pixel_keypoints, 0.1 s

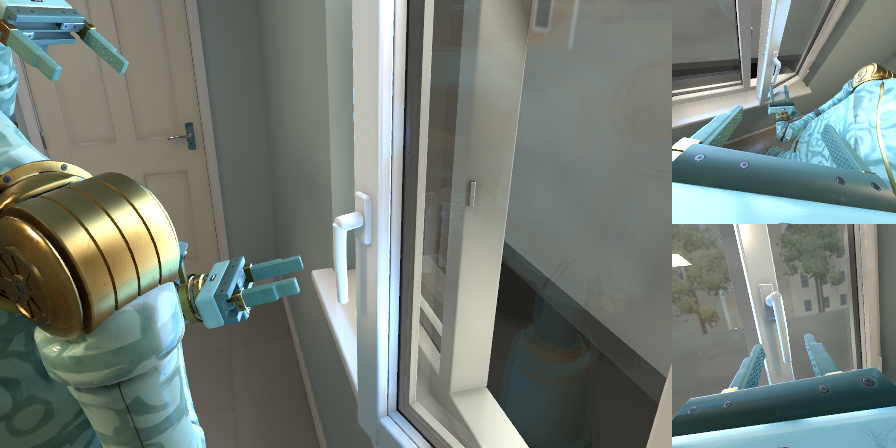R -62 71 728, 96 -24 -12, -2 38 -93, 56. L -338 -215 715, 75 66 -6, -35 32 -88, 110. Camera 1740, -3 -91 -42

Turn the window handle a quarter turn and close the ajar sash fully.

R376603503460561515458600517 L189179500
